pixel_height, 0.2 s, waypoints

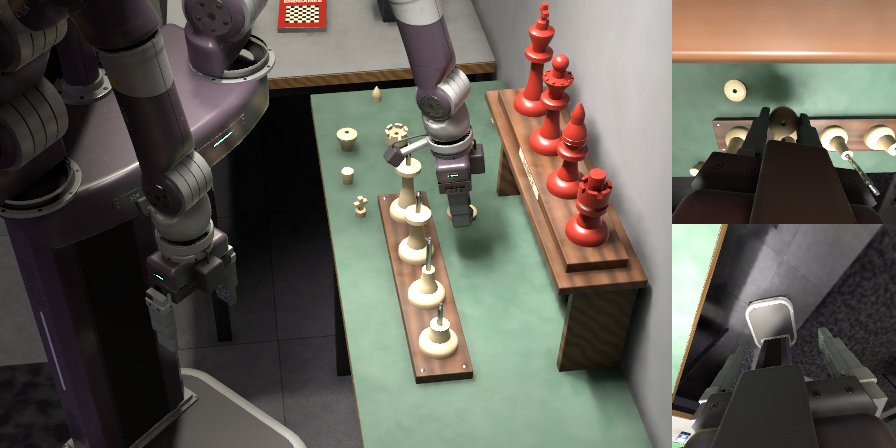R -198 961 911, 0 100 0, -64 0 -77, 94. L 176 1066 1234, 18 98 -2, -8 0 -100, 40. Base. Camera 1163, -1 66 75, 100 2 0

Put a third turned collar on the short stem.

R197315202500500500500 L450209132500488502494 B500500499
